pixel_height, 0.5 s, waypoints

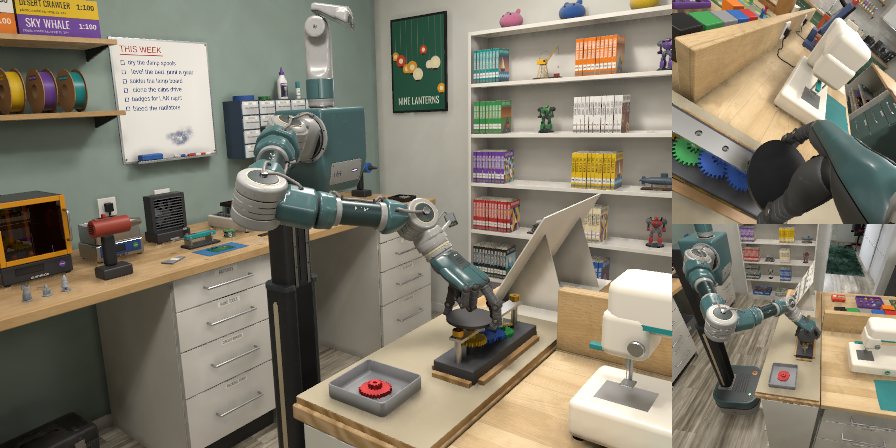R 252 423 1076, 7 100 7, 74 -1 -67, 91, tips 15 -8 124, 23 99 126, 6 98 126, -10 43 56, -22 42 51. Base. Camera 550, -1 20 98, 100 5 0

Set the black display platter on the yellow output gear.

R471316125500500500501t501499500i500501500m500502500r501499500l501500500 B500500500
